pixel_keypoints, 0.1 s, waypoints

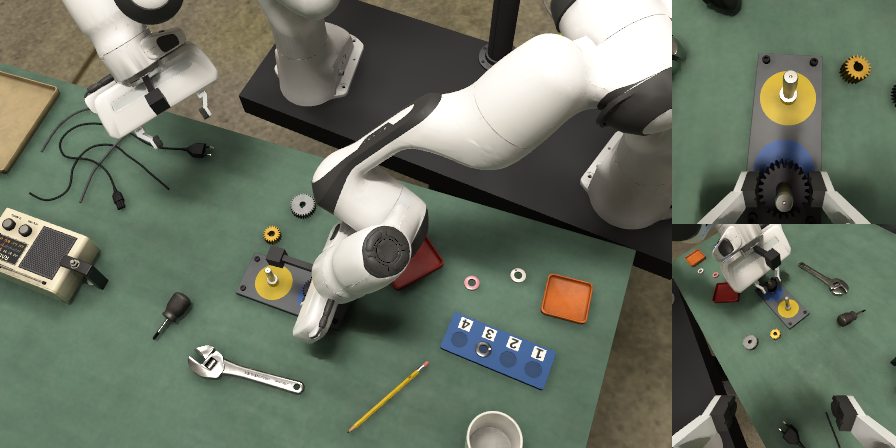R -256 -161 1156, 47 78 41, -85 53 -3, 80. L -39 110 1195, -38 26 89, 33 -86 39, 39. Camera 1158, -11 -45 -89

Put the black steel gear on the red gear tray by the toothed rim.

L502569488480571488471609491
